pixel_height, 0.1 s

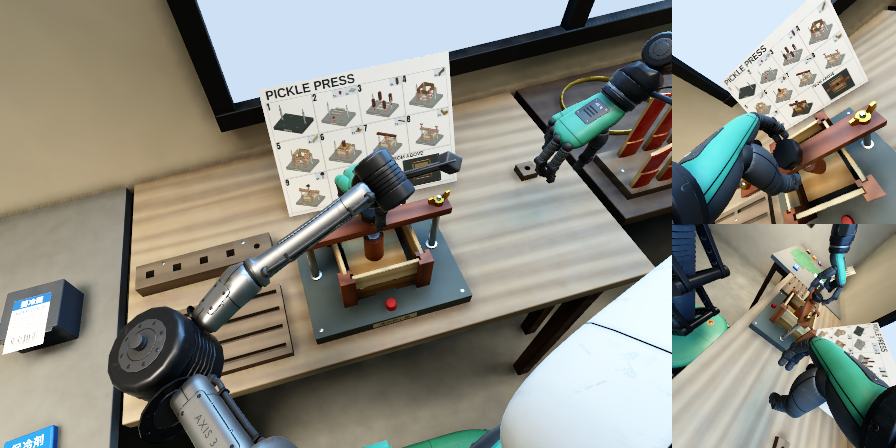R 361 599 528, 0 100 0, -96 0 -28, 44, tips 15 18 124, 23 76 125, 6 77 126, -10 40 66, -21 39 60. L 7 592 455, 0 100 0, 28 0 -96, 58, tips 15 -11 125, 23 -84 126, 6 -84 126, -10 -40 66, -21 -39 60. Base. Camera 796, -8 81 58, 100 10 0

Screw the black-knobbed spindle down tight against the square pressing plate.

R563168197500500500499t500500500i500500500r500499499l500500499 L371209205500500500491t500495500i500504500m500506500r500500500l500500500 B500500500
